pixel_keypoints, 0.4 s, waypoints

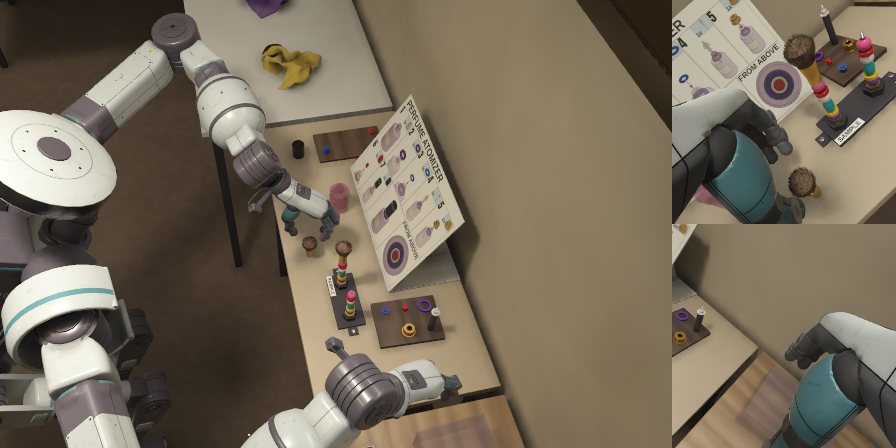R 128 320 1146, -3 59 81, 91 -32 26, 119, tips 21 -14 152, 30 130 154, 6 130 155. L -68 18 1600, -3 58 81, -100 -4 -1, 53, tips 21 -21 153, 34 -94 155, 9 -95 154. Camera 1409, 3 -59 -81

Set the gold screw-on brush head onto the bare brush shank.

R578726500t500500500 L473486526460527525486529525t500495500i500505500m500505500
